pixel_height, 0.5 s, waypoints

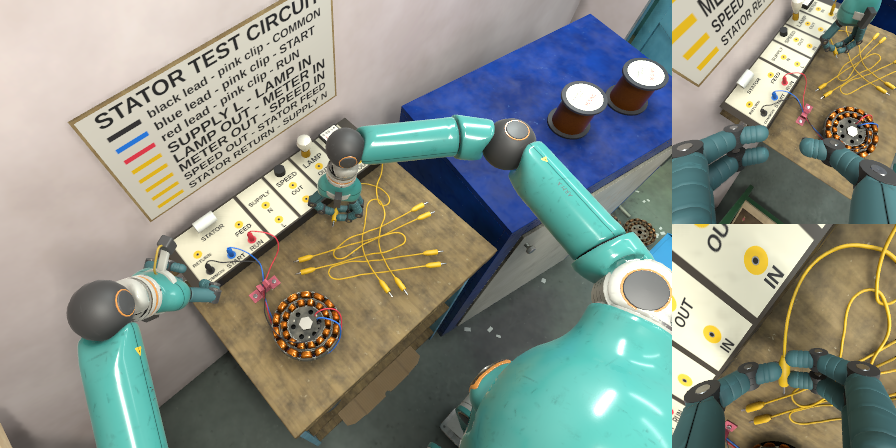R -30 907 500, -11 99 -4, 99 11 -12, 3, tips 0 -11 128, 12 9 130, -12 10 131. L -263 726 281, 14 86 50, 94 4 -34, 29, tips 0 24 130, 12 -23 131, -12 -22 131. Base. Camera 942, -3 88 46, 100 3 0

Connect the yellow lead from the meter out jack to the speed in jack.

R330221081548491515497t500517487i500485490m500484490 L193278216500500500501t500500500i500500500m500500500 B500500500
